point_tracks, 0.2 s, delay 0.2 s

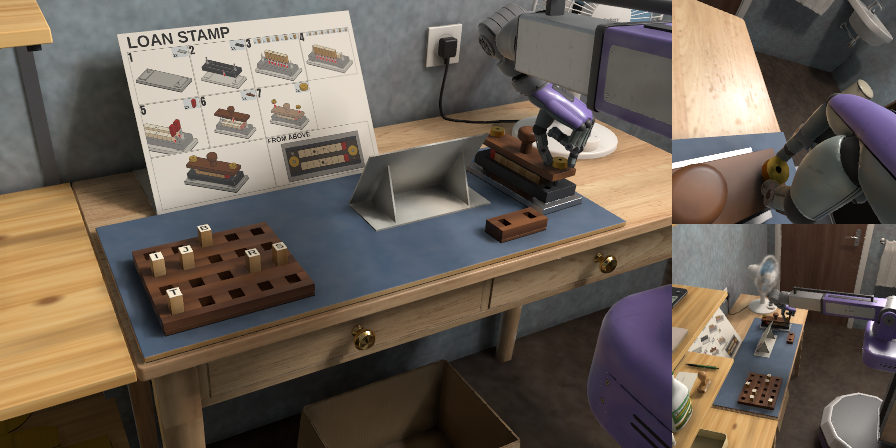R 366 -106 1135, 0 87 50, 95 16 -26, 4, tips 15 29 122, 15 65 123, 7 32 70, -8 28 64, -17 31 57. Base. Camera 566, 1 -87 -50
0: (572.6, 86.7, 1.076)
1: (552.0, 156.8, 1.139)
2: (567.4, 158.8, 1.132)
3: (0.015, 0.029, 0.122)
4: (0.015, 0.065, 0.123)
5: (0.007, 0.032, 0.070)
6: (-0.008, 0.028, 0.064)
7: (-0.017, 0.031, 0.057)
base: (0.000, 0.000, 0.000)

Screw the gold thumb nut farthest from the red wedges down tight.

0: (572.8, 86.4, 1.076)
1: (553.1, 158.7, 1.132)
2: (566.6, 156.2, 1.140)
3: (0.015, 0.027, 0.122)
4: (0.015, 0.067, 0.123)
5: (0.007, 0.032, 0.071)
6: (-0.007, 0.028, 0.065)
7: (-0.017, 0.031, 0.058)
